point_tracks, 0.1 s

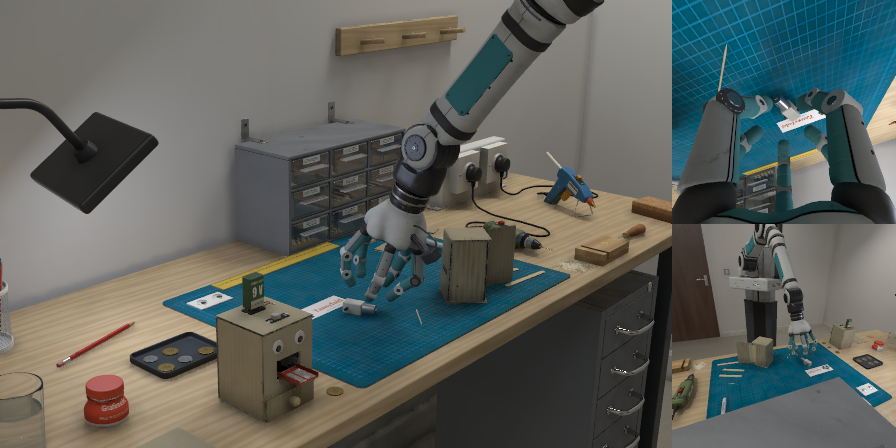R 60 95 1522, -33 84 42, -85 -46 25, 55, tips 0 -35 146, 35 -11 147, 21 29 147, -21 29 147, -35 -11 147. Camera 618, 1 -95 -31
0: (398.4, 219.2, 1.471)
1: (391.7, 292.6, 1.513)
2: (352.1, 270.7, 1.531)
3: (0.000, -0.035, 0.146)
4: (0.035, -0.011, 0.147)
5: (0.021, 0.029, 0.147)
6: (-0.021, 0.029, 0.147)
7: (-0.035, -0.011, 0.147)

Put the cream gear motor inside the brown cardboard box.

0: (395.9, 230.3, 1.475)
1: (386.6, 301.8, 1.517)
2: (352.1, 282.5, 1.533)
3: (0.000, -0.030, 0.146)
4: (0.030, -0.010, 0.147)
5: (0.018, 0.025, 0.147)
6: (-0.018, 0.025, 0.147)
7: (-0.030, -0.010, 0.146)
